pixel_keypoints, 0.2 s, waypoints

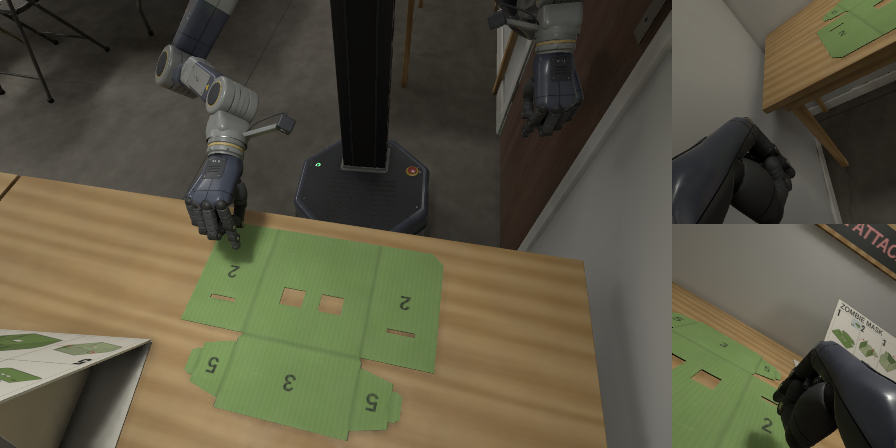R -166 29 631, 10 91 39, -23 41 -89, 0, tips 21 44 80, 17 47 124, 6 43 74, -10 40 66, -22 39 60. L 357 -171 722, 3 59 81, -2 -81 59, 0, tips 22 -44 80, 17 -46 124, 6 -44 75, -10 -40 66, -22 -39 60. Base. Camera 601, -7 -55 -83

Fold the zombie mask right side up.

R379419528398521514392529514t500500500i499501501m500500500r500500500l500500500 L716276500687357500690367500t500500500i500499501m500500500r500500500l500500500 B500500500
